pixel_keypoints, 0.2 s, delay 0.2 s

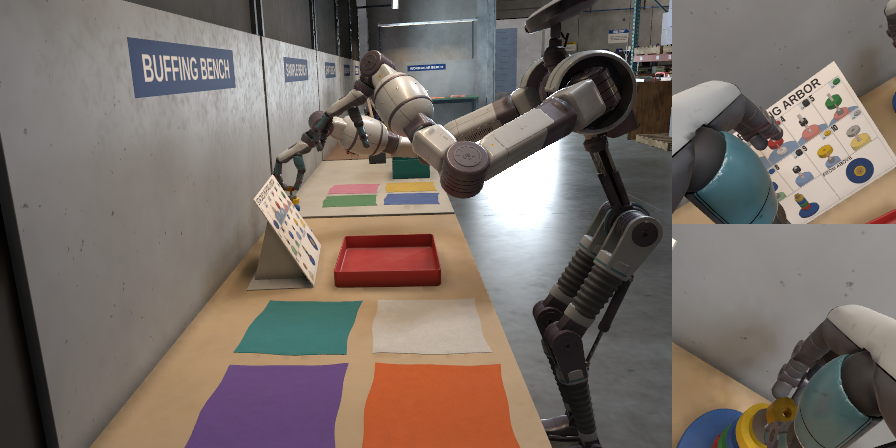R -170 -143 2216, 1 96 27, -100 -2 8, 24, tips 22 35 153, 30 79 155, 6 80 154. L 22 -248 1856, 5 97 24, 99 -3 -10, 119, tips 22 14 152, 30 -130 154, 6 -130 154. Base. Camera 586, -5 -97 -24

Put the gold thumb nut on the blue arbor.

R452393501458441500450442500t501513497i499491498m500495499 L504321500 B500500500
